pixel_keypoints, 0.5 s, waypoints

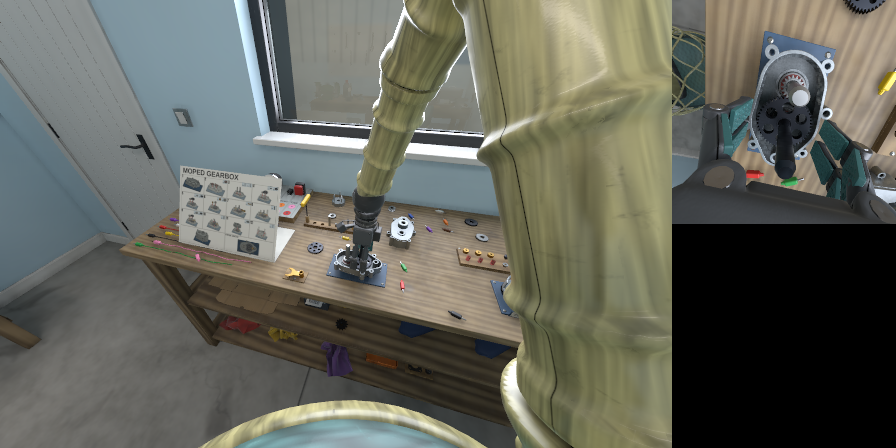R 86 109 744, 0 78 62, 32 -59 74, 85. Base. Camera 618, 0 -78 -62

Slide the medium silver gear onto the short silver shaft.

R527467451 B500500500
